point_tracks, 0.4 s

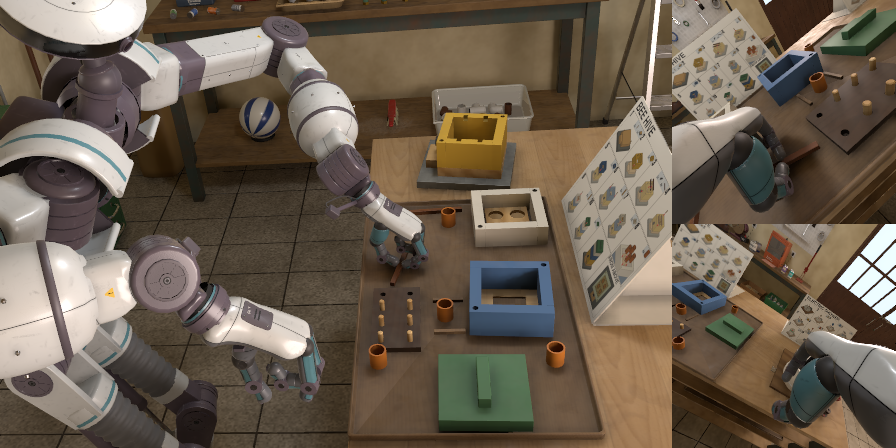R -69 223 1049, 9 82 57, 99 -3 -13, 21, tips 21 29 153, 23 86 155, 9 55 93. L 142 90 1686, 10 81 58, -96 -8 27, 0, tips 24 -44 132, 27 -69 135, 9 -54 85. Base. Camera 1054, -10 -82 -57
0: (271.1, 322.7, 0.981)
1: (268.8, 389.5, 1.052)
2: (298.8, 389.5, 1.047)
3: (0.021, 0.029, 0.153)
4: (0.023, 0.086, 0.155)
5: (0.009, 0.055, 0.093)
10: (397.7, 219.4, 1.617)
11: (396.2, 264.4, 1.689)
12: (405.4, 265.2, 1.683)
13: (0.024, -0.044, 0.132)
14: (0.027, -0.069, 0.135)
15: (0.009, -0.054, 0.085)
base: (0.000, 0.000, 0.000)

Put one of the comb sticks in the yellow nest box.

0: (271.2, 322.7, 0.981)
1: (268.9, 389.5, 1.052)
2: (298.7, 389.5, 1.047)
10: (397.9, 209.1, 1.607)
11: (396.4, 254.7, 1.679)
12: (405.6, 255.6, 1.674)
13: (0.025, -0.047, 0.131)
14: (0.028, -0.066, 0.133)
15: (0.009, -0.054, 0.080)
